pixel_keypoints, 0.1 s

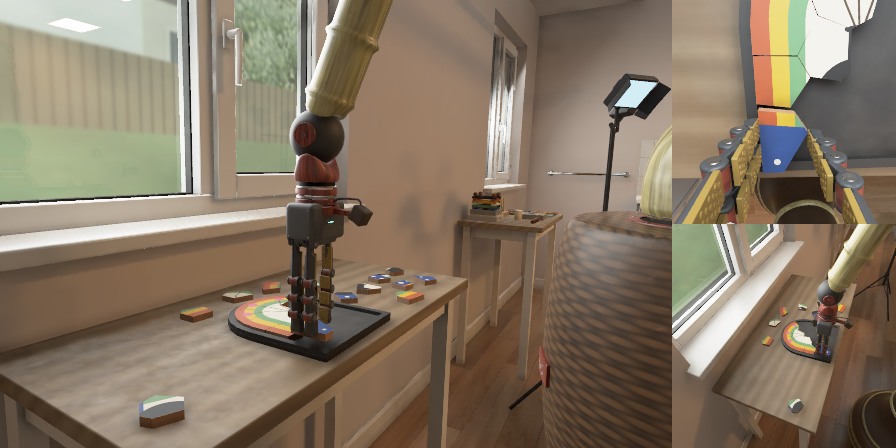R -33 144 709, -2 99 13, 52 -10 85, 44. Camera 289, 2 -99 -13

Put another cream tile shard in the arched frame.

R478529500466648504488633497
